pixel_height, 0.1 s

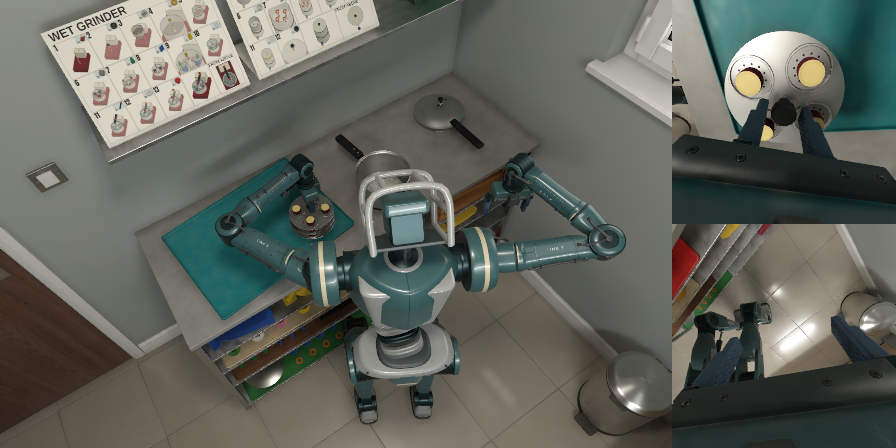R 447 1304 921, 0 100 0, 100 0 7, 110. L -191 1387 1034, 1 100 0, -39 1 92, 38. Base. Camera 1498, -6 82 56, 100 7 0

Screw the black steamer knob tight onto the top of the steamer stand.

R503208194 L309204111500497500500
